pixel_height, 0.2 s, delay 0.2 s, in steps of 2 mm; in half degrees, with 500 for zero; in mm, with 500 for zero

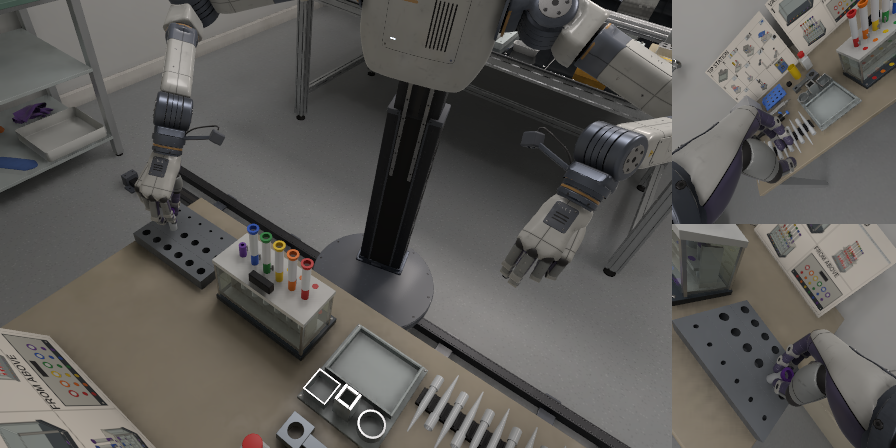R -295 727 720, 0 100 0, -22 0 -97, 7, tips 15 35 124, 24 55 125, 6 58 125, -9 40 62, -21 40 56. L 344 551 471, 0 100 0, 67 0 74, 16, tips 15 -31 124, 24 -62 125, 7 -63 125, -10 -40 66, -21 -39 59. Camera 1593, 6 71 70, 100 -9 0

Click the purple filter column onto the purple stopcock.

R170214433500500500493t501512497i499493498m500494498r500500496l500500497 L517269521500500500499t500500500i500500500m500501500l500500500
